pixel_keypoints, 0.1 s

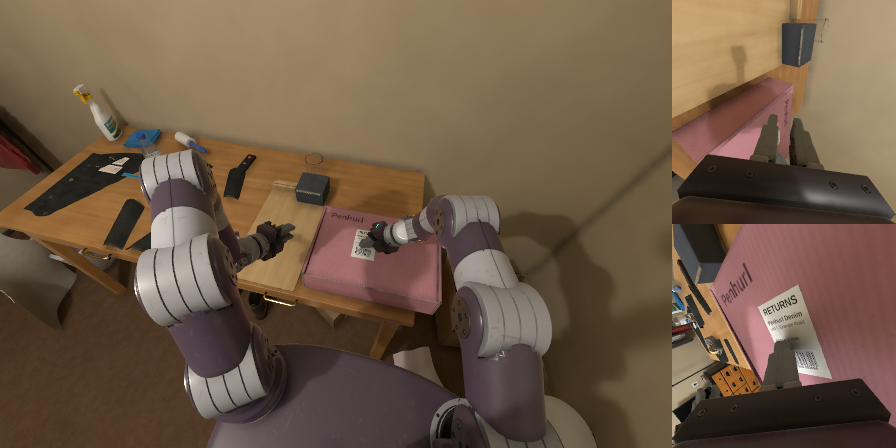R 93 65 913, -58 24 78, 67 69 28, 0. L -145 23 842, 47 -26 84, 27 -87 -41, 20. Base. Head 14 52. Camera 873, 0 -62 -78

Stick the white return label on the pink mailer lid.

R552526481524533483528539483 L420526498449499498447516498 B500500500
